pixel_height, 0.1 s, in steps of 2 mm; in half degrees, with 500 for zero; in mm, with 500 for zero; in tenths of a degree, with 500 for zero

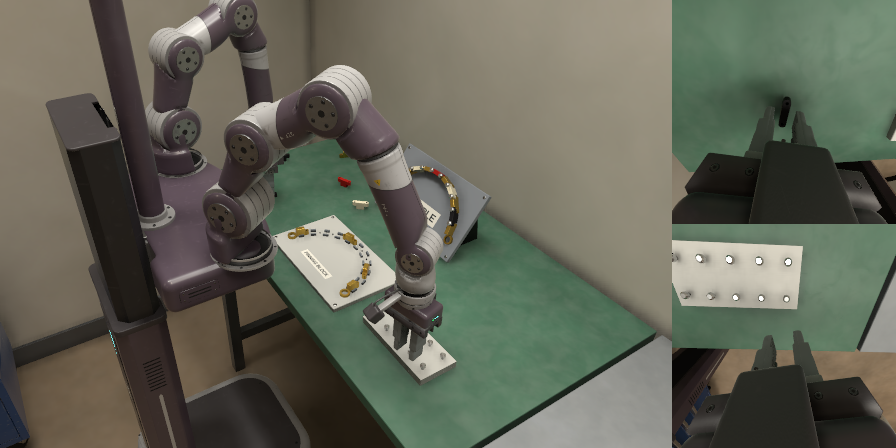R 137 801 726, 0 100 0, 70 0 -72, 26. L -185 863 1366, -1 100 0, 25 0 -97, 26. Base. Camera 1753, 0 59 81, 100 -1 0

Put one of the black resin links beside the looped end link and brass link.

R408345476500500500500 L268192437500501500500 B500500500
